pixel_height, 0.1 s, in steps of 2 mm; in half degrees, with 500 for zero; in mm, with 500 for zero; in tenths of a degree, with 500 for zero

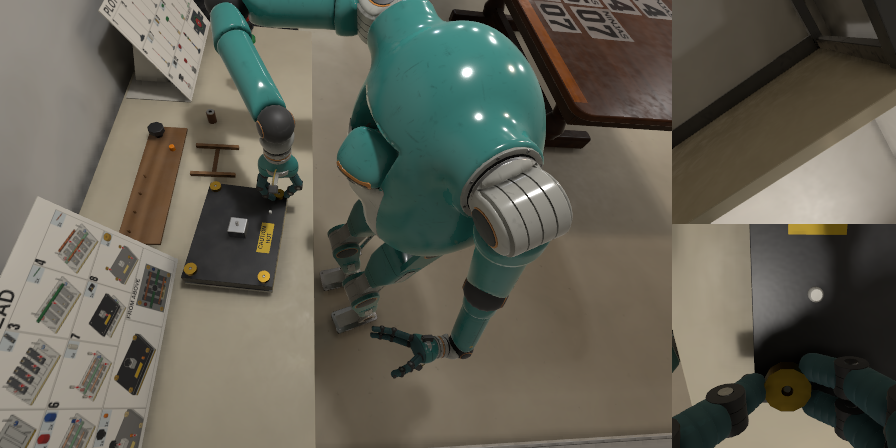R -58 721 491, 1 100 0, -100 1 1, 17, tips 0 -17 145, 12 17 146, -12 17 146. L 245 934 149, -98 -14 -11, 17 -58 -79, 126, tips 0 75 145, 12 -74 147, -12 -74 147. Base. Camera 1544, 10 86 49, 99 -12 0

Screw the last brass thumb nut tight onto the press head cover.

R278192412500557501485t500509497i500494498m500496499 L385350305 B500500500
